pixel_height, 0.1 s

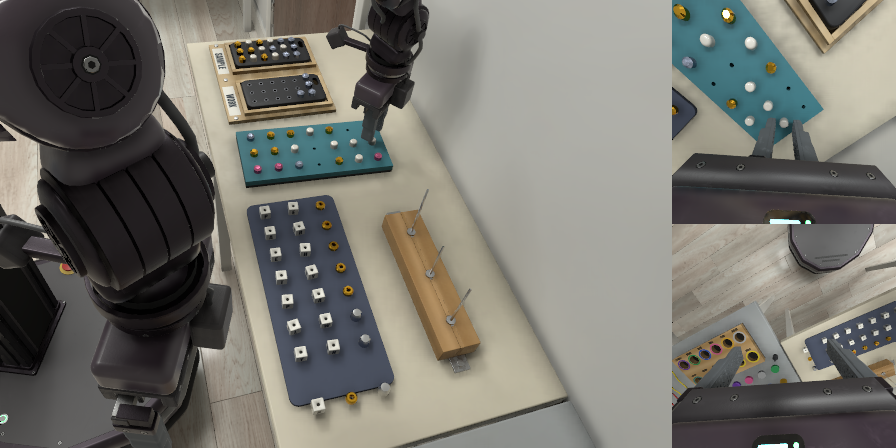R -77 435 172, 0 100 0, 9 0 100, 110. L 139 644 682, 0 100 0, 51 0 86, 21. Base. Camera 693, 10 80 59, 99 -12 0

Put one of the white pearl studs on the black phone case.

R175363258 L371129045 B500500500
